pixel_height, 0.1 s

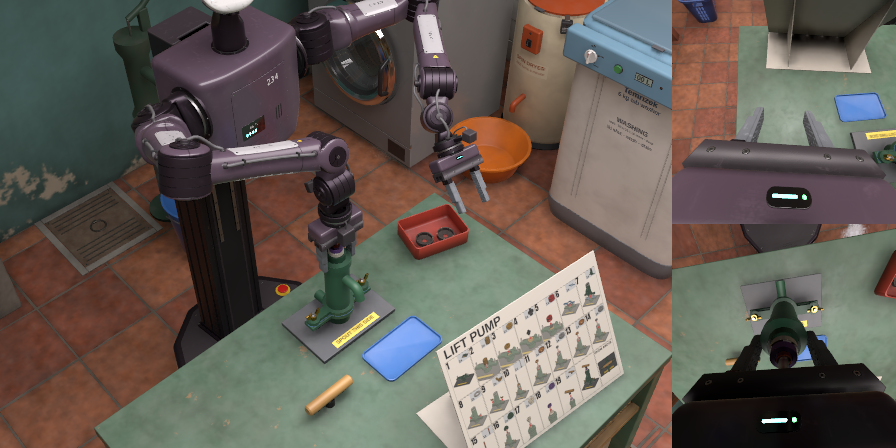R -35 1334 1218, 0 100 0, 78 0 63, 64. L 272 1337 1382, 38 70 -60, -84 0 -54, 57. Base. Camera 1547, -2 71 70, 100 3 0

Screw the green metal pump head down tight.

R335255213500548501486 L471201210500500500500 B500500500
